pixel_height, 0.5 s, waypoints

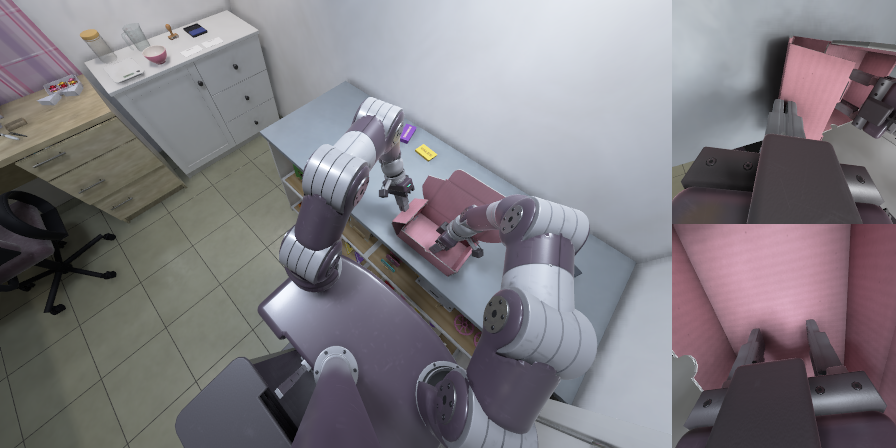R 383 782 308, -5 100 5, 71 0 71, 54. L 256 722 433, 40 84 -38, 59 -55 -59, 3. Base. Camera 798, 0 89 45, 100 0 0

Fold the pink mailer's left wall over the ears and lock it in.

R436245005500500502501 L414212084510500511503 B500500500
